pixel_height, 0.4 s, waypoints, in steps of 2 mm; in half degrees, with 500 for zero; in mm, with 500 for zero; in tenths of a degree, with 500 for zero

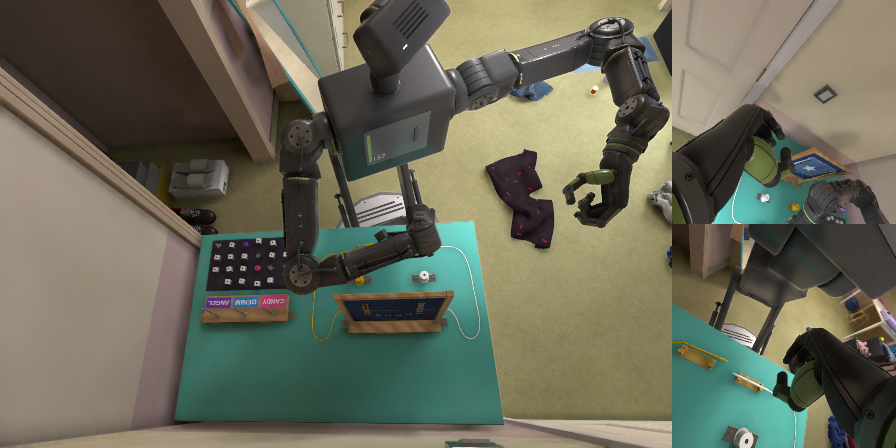R 75 1055 443, 0 100 1, 4 -1 100, 5, tips 17 32 107, 18 61 108, 6 44 74, -10 40 66, -21 39 60. L 350 738 330, -91 29 -30, -37 -22 90, 5, tips 18 -32 106, 18 -62 107, 6 -43 75, -10 -40 66, -21 -39 60. Base. Camera 1206, -13 91 41, 99 14 0

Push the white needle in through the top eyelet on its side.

R411227075500500500501t500500500i500500500m500500499r500500500l500500500 L565209235500500500501t500501500i500499500m500500500r500500499l500500501 B507504509
